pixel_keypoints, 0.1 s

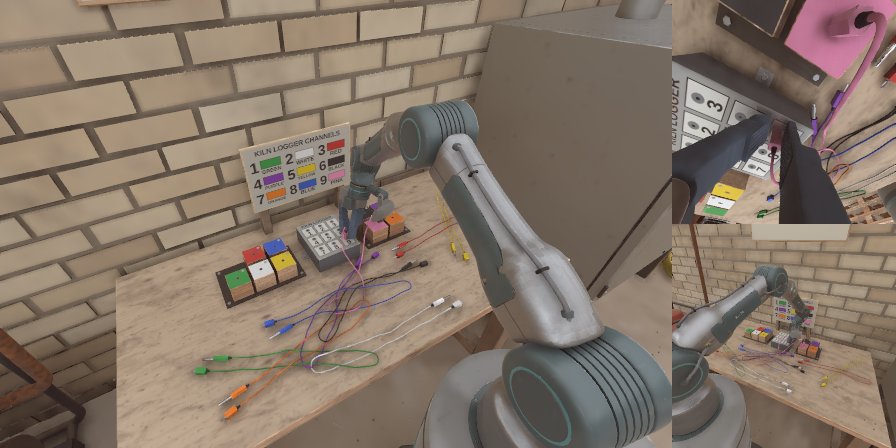R 48 32 1027, -15 88 45, 67 42 -61, 19. Base. Camera 760, -3 -77 -64

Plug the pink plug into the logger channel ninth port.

R521461496510508496519515496 B500500500
